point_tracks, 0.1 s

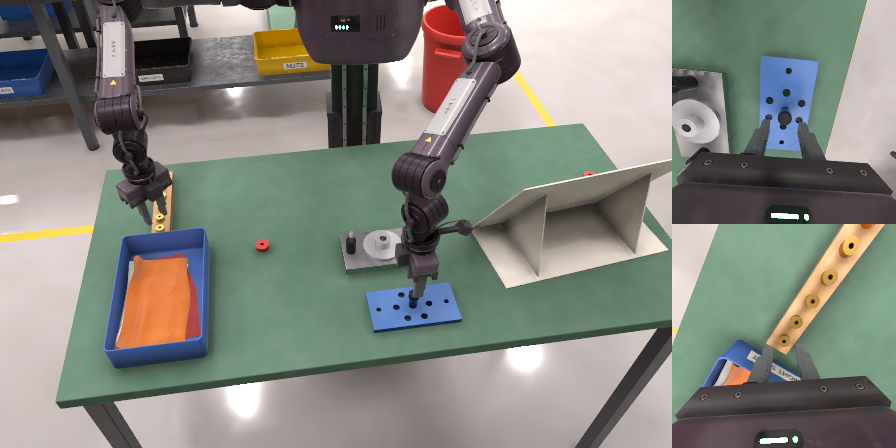R -429 -22 1339, 2 70 72, 67 -54 51, 32. L 164 121 1167, 2 69 72, 14 71 -69, 40. Base. Camera 1872, -1 -70 -72
0: (140.7, 175.4, 1.253)
1: (145.0, 219.6, 1.326)
2: (163.2, 207.9, 1.352)
10: (419.5, 242.8, 1.081)
11: (417.9, 293.0, 1.146)
12: (411.0, 270.4, 1.188)
base: (0.000, 0.000, 0.000)

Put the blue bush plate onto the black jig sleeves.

0: (140.9, 175.2, 1.253)
1: (145.1, 219.4, 1.326)
2: (163.4, 207.7, 1.352)
10: (419.3, 247.8, 1.088)
11: (417.7, 297.8, 1.153)
12: (410.8, 275.3, 1.195)
base: (0.000, 0.000, -0.001)
